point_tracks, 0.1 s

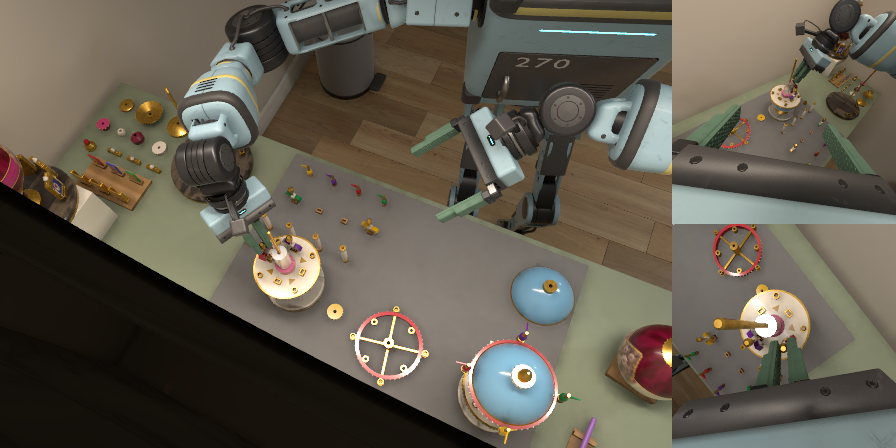R -135 36 942, 30 63 72, -79 58 -19, 10. L 147 -65 795, -79 44 43, -25 -87 43, 110. Base. Camera 1051, -9 -41 -91
0: (230.9, 198.9, 0.856)
1: (266.9, 238.0, 0.945)
2: (253.3, 247.9, 0.939)
10: (504.5, 140.7, 0.743)
11: (418.0, 146.2, 0.823)
12: (445.9, 217.3, 0.767)
base: (0.000, 0.000, 0.000)

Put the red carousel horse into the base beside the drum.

0: (231.8, 200.3, 0.860)
1: (267.0, 239.5, 0.949)
2: (254.6, 248.5, 0.944)
10: (504.7, 140.5, 0.743)
11: (418.1, 146.1, 0.823)
12: (446.0, 217.2, 0.767)
